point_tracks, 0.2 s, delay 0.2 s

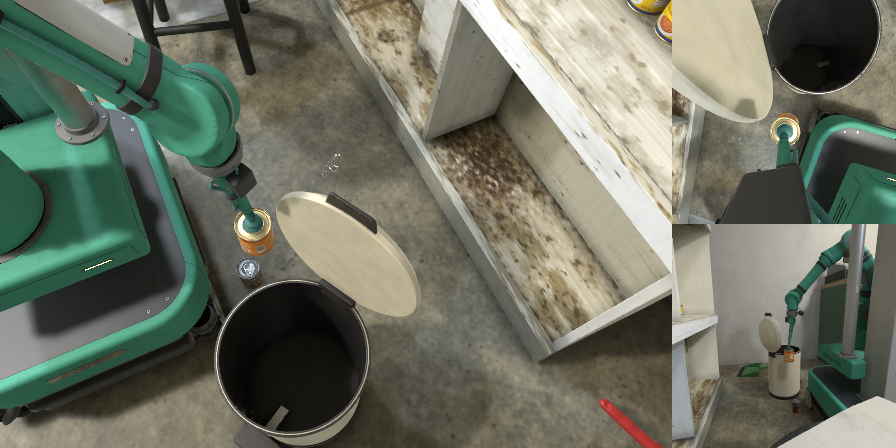R -135 -1 856, 8 41 91, -64 72 -27, 0. Camera 1173, 0 -43 -90
0: (234.9, 188.1, 0.747)
1: (257.4, 218.2, 0.859)
2: (249.0, 226.9, 0.853)

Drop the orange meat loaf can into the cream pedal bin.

0: (210.2, 224.6, 0.668)
1: (235.7, 254.0, 0.779)
2: (225.9, 263.3, 0.774)
